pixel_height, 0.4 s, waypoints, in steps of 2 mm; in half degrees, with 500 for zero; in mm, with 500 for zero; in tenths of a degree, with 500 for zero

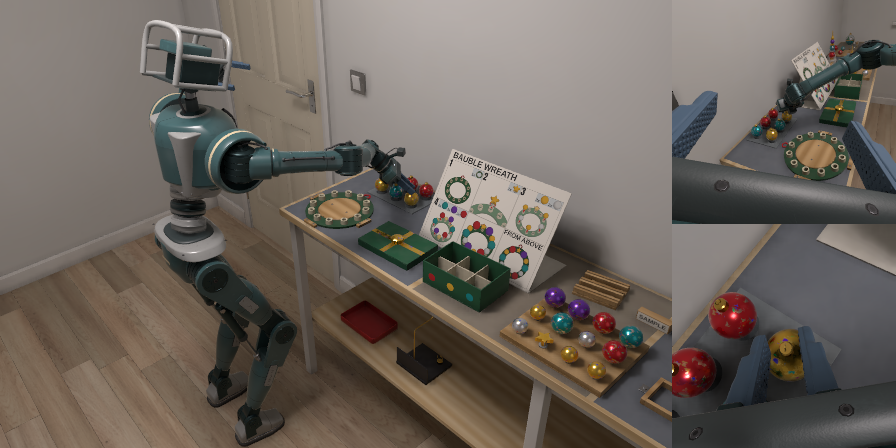R 203 1023 1856, 69 72 -6, -8 0 -100, 26. L -383 662 2083, 92 7 -39, -39 32 -86, 110. Base. Camera 1915, -3 53 85, 100 6 0

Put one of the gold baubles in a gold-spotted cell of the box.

R410188446500500500495 L238076627 B500500500
